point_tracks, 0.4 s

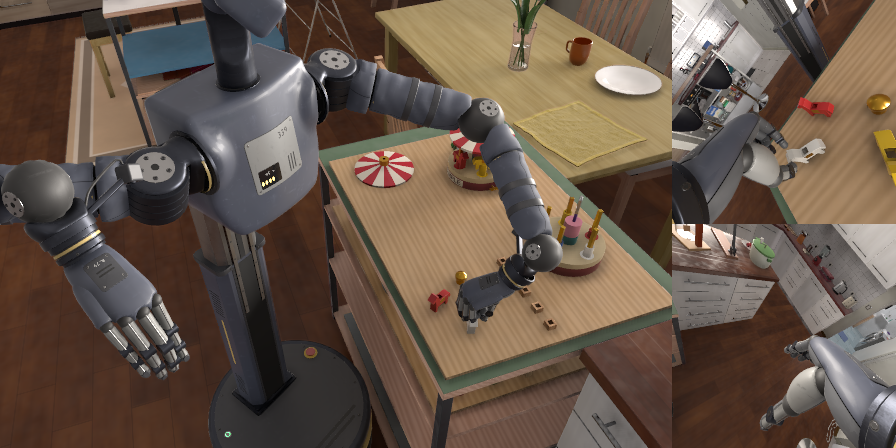R -241 142 720, 5 74 67, 76 40 -51, 96, tips 15 -12 123, 21 106 124, 4 106 125, -13 107 122, -28 104 102. L 300 199 1201, 5 78 62, 100 0 -7, 14, tips 15 -26 125, 15 -67 126, 6 -43 74, -10 -40 67, -21 -39 59. Base. Camera 1903, -5 -74 -67
0: (120.9, 268.7, 0.640)
1: (124.2, 310.5, 0.749)
2: (177.2, 355.5, 0.691)
3: (0.015, -0.012, 0.123)
4: (0.021, 0.106, 0.124)
5: (0.004, 0.106, 0.125)
6: (-0.013, 0.107, 0.122)
7: (-0.028, 0.104, 0.102)
10: (479.9, 274.7, 1.127)
11: (481.4, 315.0, 1.200)
12: (465.6, 314.8, 1.203)
13: (0.015, -0.026, 0.125)
14: (0.015, -0.067, 0.126)
15: (0.006, -0.043, 0.074)
16: (-0.010, -0.040, 0.067)
17: (-0.021, -0.039, 0.059)
base: (0.000, 0.000, 0.000)

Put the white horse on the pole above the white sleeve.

0: (121.0, 268.2, 0.640)
1: (124.3, 310.1, 0.750)
2: (177.2, 355.0, 0.691)
10: (479.3, 278.0, 1.135)
11: (477.6, 317.7, 1.208)
12: (468.3, 317.7, 1.210)
13: (0.015, -0.034, 0.125)
14: (0.016, -0.057, 0.126)
15: (0.006, -0.044, 0.075)
16: (-0.010, -0.041, 0.067)
